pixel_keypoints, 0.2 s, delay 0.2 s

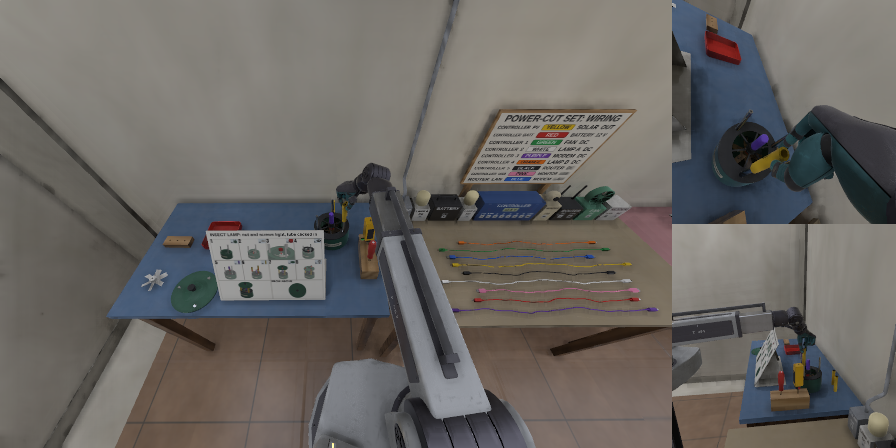R 35 -72 889, 0 64 77, -70 -55 46, 0, tips 16 33 122, 16 63 122, 7 34 79, -8 29 71, -17 31 64. Base. Camera 893, 0 -64 -77

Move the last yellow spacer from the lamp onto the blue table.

R514410494514450495510446495t500504499i500497499m500500500r500500499l500500501 B500500500
